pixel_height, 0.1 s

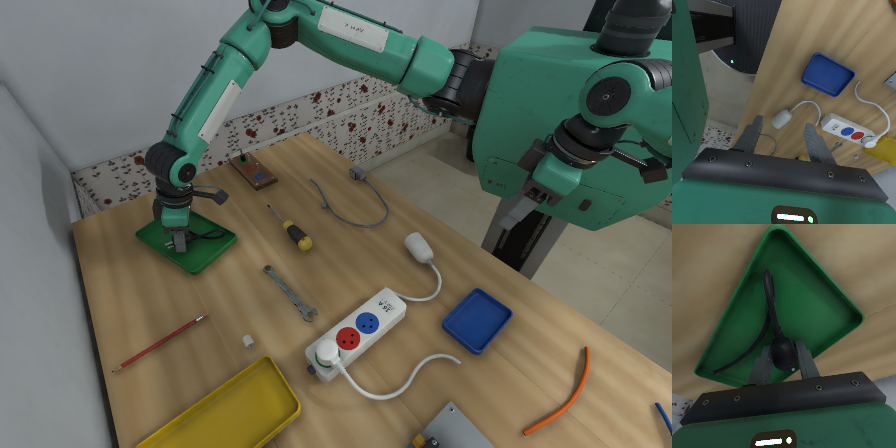R -384 532 504, -26 96 -7, 26 0 -97, 34. L 282 355 389, -21 97 16, -58 1 -81, 60. Base. Camera 554, -2 70 72, 100 3 0

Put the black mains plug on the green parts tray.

R181240022500500500519 L513208200 B500500500
